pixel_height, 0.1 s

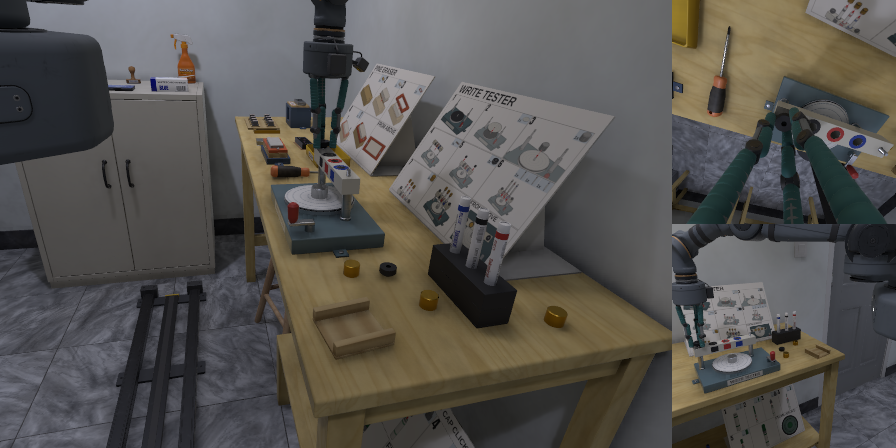R -15 214 896, -1 100 0, 98 0 -21, 26. Base. Camera 348, 2 42 91, 100 -6 0

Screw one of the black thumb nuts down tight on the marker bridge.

R322139135500526500515 B500500500
